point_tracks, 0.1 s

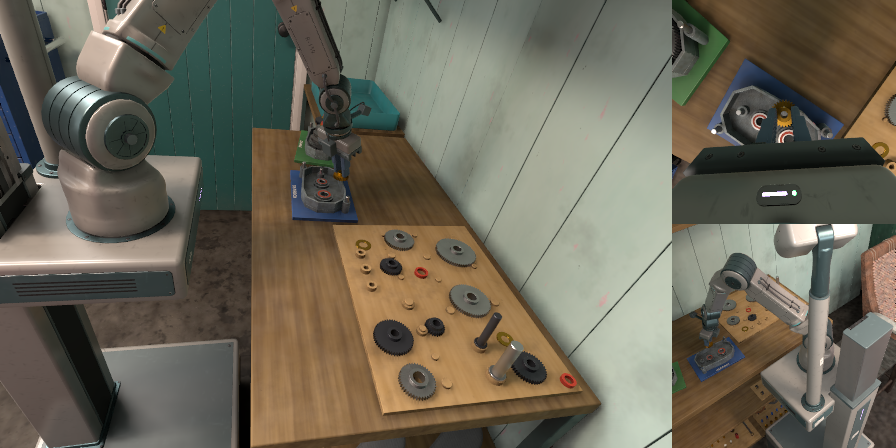R 15 -146 995, 8 65 76, 70 51 -50, 20. Base. Camera 1341, 15 -79 -59
0: (337.5, 131.6, 0.904)
1: (335.6, 165.5, 1.005)
2: (345.9, 171.9, 0.985)
base: (0.000, 0.000, 0.000)

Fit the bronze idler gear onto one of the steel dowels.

0: (325.1, 123.5, 0.928)
1: (326.1, 158.7, 1.025)
2: (331.4, 161.7, 1.016)
